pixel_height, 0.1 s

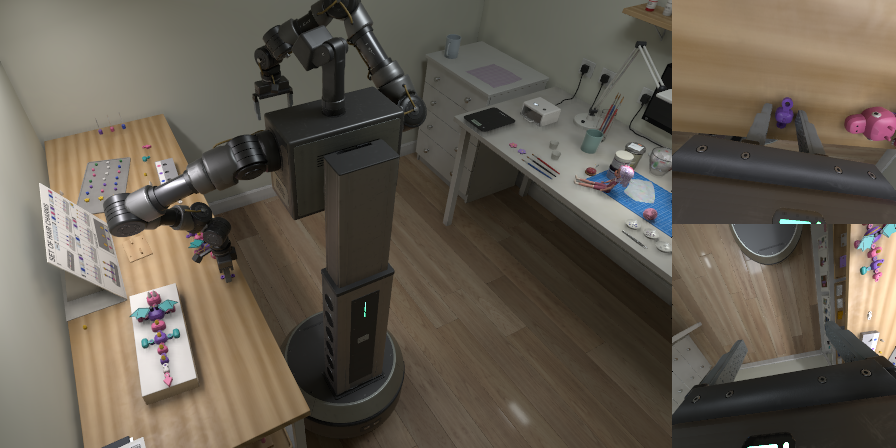R -222 882 1548, 0 100 0, -89 0 -45, 110. L -385 1283 1129, 0 100 0, -35 0 94, 34. Base. Camera 1299, 0 68 73, 100 0 0

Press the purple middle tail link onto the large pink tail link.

R274111417 L226274015500500500466
